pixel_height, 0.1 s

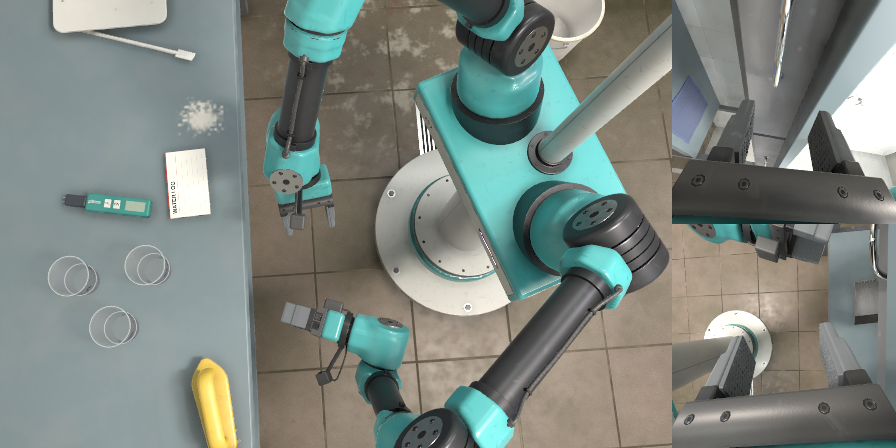R -42 1188 232, 11 82 -56, -98 0 -20, 66. L -79 1305 68, -96 7 27, -6 -100 3, 55. Camera 1374, 1 98 19, 100 -1 0

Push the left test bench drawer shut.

R308219186 L292314070500500500500
